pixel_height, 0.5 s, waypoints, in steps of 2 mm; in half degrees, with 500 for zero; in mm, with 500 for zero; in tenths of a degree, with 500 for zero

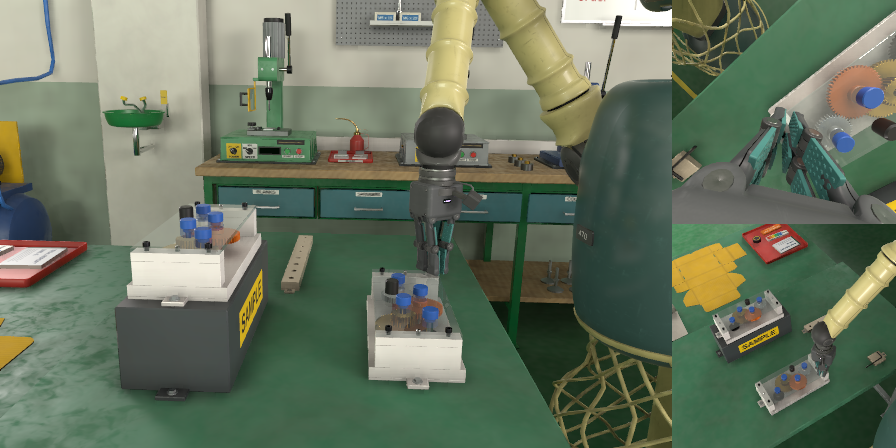R 178 327 1014, 0 100 0, -84 0 -54, 8. Base. Camera 1271, 0 25 97, 100 -2 0

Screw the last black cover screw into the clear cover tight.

R431260473500513500515 B500500500
